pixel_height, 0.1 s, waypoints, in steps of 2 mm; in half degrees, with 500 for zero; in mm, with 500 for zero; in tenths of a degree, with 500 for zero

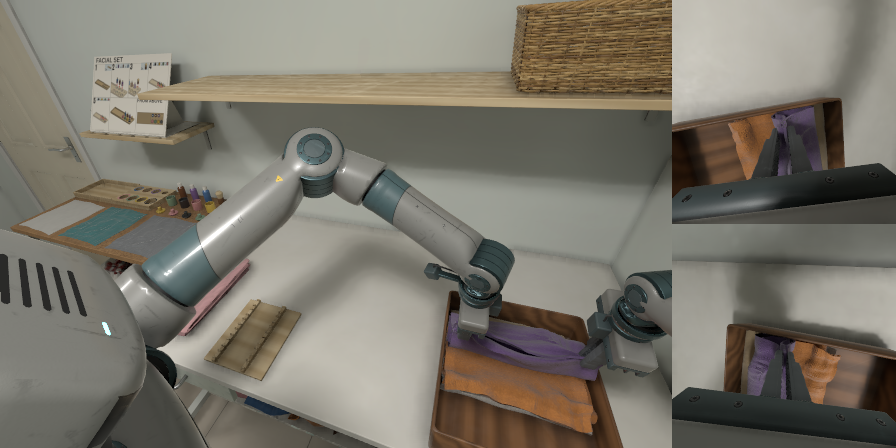R 469 607 384, 11 96 26, -35 28 -89, 8. L 250 607 467, 10 96 26, 35 -28 90, 16. Base. Camera 1533, -4 54 84, 100 7 0

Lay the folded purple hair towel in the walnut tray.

R588370457505499499498 L462338457500500500494 B500500500
